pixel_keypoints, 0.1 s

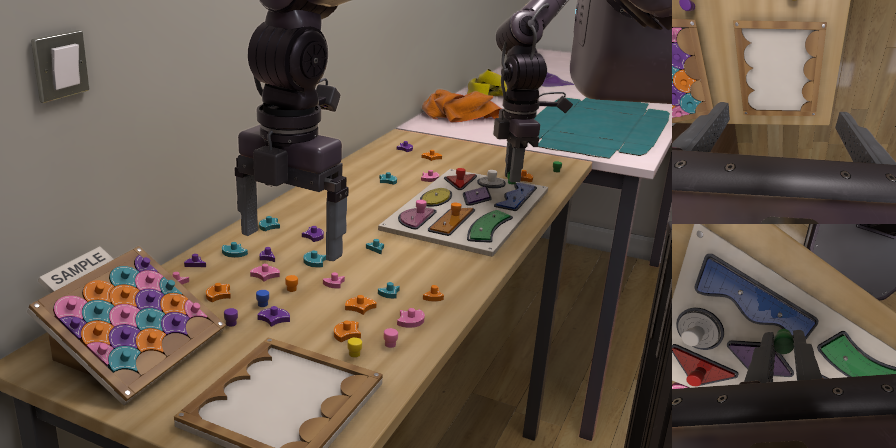R 358 -102 1570, -2 92 40, 13 40 -91, 18. L -53 14 896, -1 91 40, 84 23 -49, 110. Base. Camera 609, 1 -92 -40

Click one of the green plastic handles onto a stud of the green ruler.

R673348474665433469669438479 L453367500501537500410497500 B500500500
